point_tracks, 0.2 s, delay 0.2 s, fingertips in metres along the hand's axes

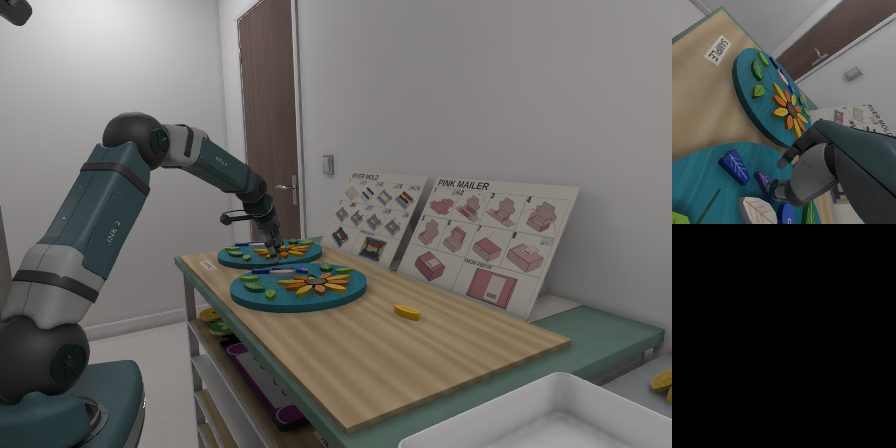R -161 90 1195, 26 95 18, 5 -20 98, 10, tips 15 29 124, 15 64 126, 7 44 73. Base. Camera 362, -3 -98 -17
0: (263.3, 213.9, 1.174)
1: (274.9, 257.5, 1.180)
2: (276.9, 254.5, 1.209)
3 thumb: (0.015, 0.029, 0.124)
4 index: (0.015, 0.064, 0.126)
5 middle: (0.007, 0.044, 0.073)
base: (0.000, 0.000, 0.000)

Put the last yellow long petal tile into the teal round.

0: (267.7, 214.3, 1.162)
1: (278.7, 258.9, 1.162)
2: (281.8, 254.7, 1.203)
3 thumb: (0.015, 0.020, 0.124)
4 index: (0.015, 0.074, 0.126)
